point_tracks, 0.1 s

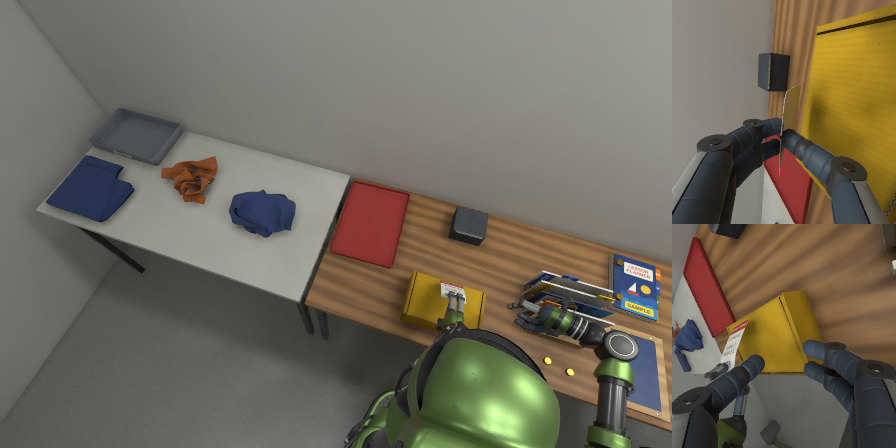R 537 264 1026, -47 5 88, 62 73 29, 36, tips 0 -27 146, 12 26 146, -12 26 147. L 360 233 1066, 29 -50 81, -14 82 56, 0, tips 0 5 145, 12 -9 146, -12 -8 147. Base. Camera 1228, -1 -49 -87
0: (558.0, 320.1, 0.920)
1: (511.6, 305.7, 1.018)
2: (520.4, 318.2, 1.034)
3: (0.000, -0.027, 0.146)
4: (0.012, 0.026, 0.146)
5: (-0.012, 0.026, 0.147)
10: (451.2, 327.7, 0.968)
11: (450.7, 300.7, 1.071)
12: (452.9, 296.2, 1.060)
13: (0.000, 0.005, 0.145)
14: (0.012, -0.009, 0.146)
15: (-0.012, -0.008, 0.147)
base: (0.000, 0.000, 0.000)

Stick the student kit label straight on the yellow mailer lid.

0: (543.8, 310.4, 0.939)
1: (499.5, 297.2, 1.037)
2: (508.4, 309.6, 1.053)
10: (447.8, 329.3, 0.984)
11: (448.2, 302.7, 1.087)
12: (450.4, 298.2, 1.076)
13: (0.000, 0.001, 0.144)
14: (0.012, -0.004, 0.144)
15: (-0.012, -0.003, 0.145)
